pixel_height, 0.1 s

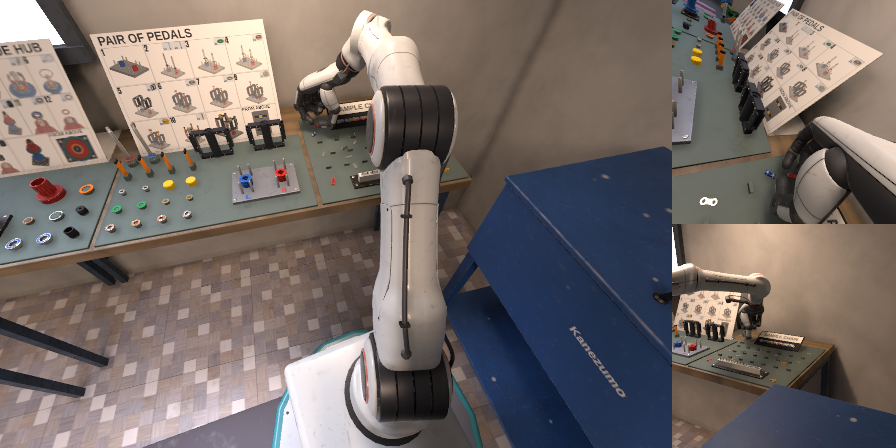R -65 486 774, -6 100 -3, -86 -4 50, 4, tips 24 48 154, 26 85 156, 9 62 105, -14 57 93, -31 55 84. Base. Camera 510, -1 78 62, 100 1 0

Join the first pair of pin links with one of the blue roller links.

R313130014500495500499t500500500i500499500m500500500r500500500l500500500 B500500500
